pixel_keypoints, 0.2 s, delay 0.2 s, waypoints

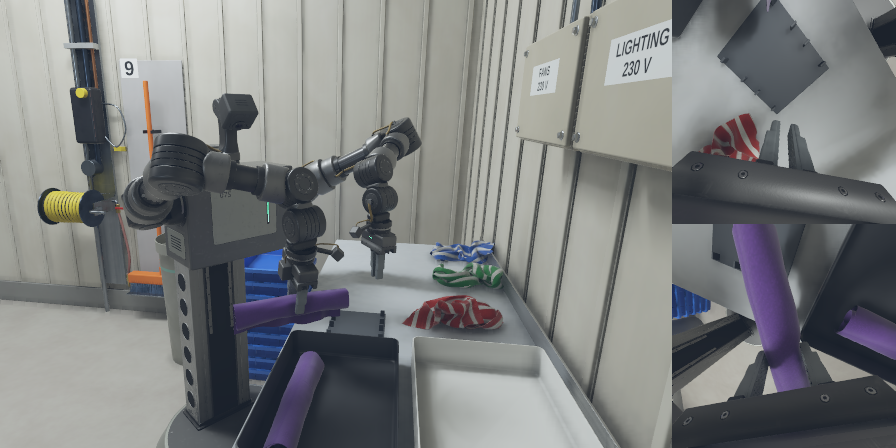R -94 182 1006, -13 88 47, 41 47 -78, 44. L 114 137 1192, -2 97 25, -43 -23 87, 13. Base. Camera 558, 1 -97 -25

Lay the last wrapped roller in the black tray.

R464550499455602497463626503 L541510499538570497542575503 B500500507
